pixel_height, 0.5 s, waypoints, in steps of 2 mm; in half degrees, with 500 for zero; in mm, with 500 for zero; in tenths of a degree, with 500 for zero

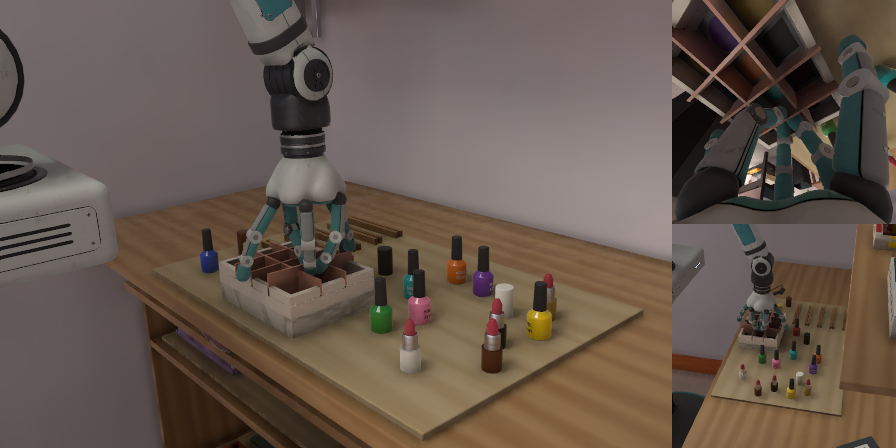R -50 327 877, 1 100 -5, 61 -4 -79, 2, tips 0 -7 146, 90 -29 146, 6 7 148, -6 8 147, -89 -29 145. Base. Camera 1270, -1 30 95, 100 5 0

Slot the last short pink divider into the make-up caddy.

R310262471500500500498t500506497i500500499m494493495r505495496l500500500 B500500500
